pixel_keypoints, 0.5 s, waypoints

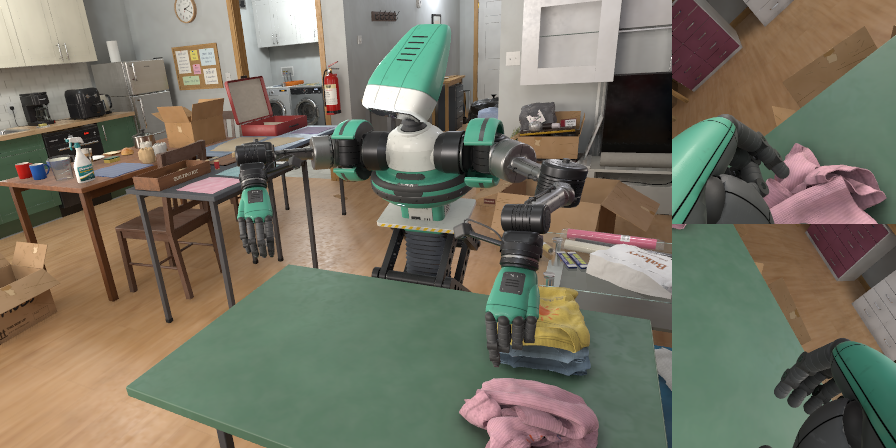R -155 52 1105, 9 93 34, 12 33 -94, 42, tips 15 18 125, 21 75 125, 4 75 125, -13 76 121, -27 78 109. L 271 207 794, 9 93 35, 48 -35 80, 27, tips 15 -17 124, 15 -74 125, 6 -43 75, -10 -40 67, -21 -39 60. Base. Camera 628, -9 -94 -34

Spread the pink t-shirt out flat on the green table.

R425458500432526497432539503t500500500i500499500m500500500r500500500l500500500 L652606514652694504649707523t499490500i500515499m500500499r500499499l500500499 B500500500
